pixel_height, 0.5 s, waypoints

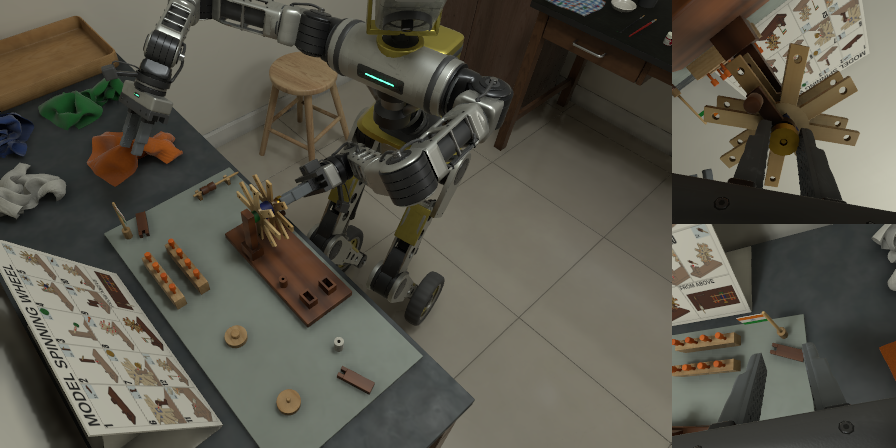R -415 733 811, -38 76 -52, -73 10 68, 34. L -98 805 723, -76 -2 -65, 46 -73 -51, 24. Base. Camera 938, 1 77 64, 100 -2 0

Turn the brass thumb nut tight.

R131144205 L281200133465499470490 B500500500
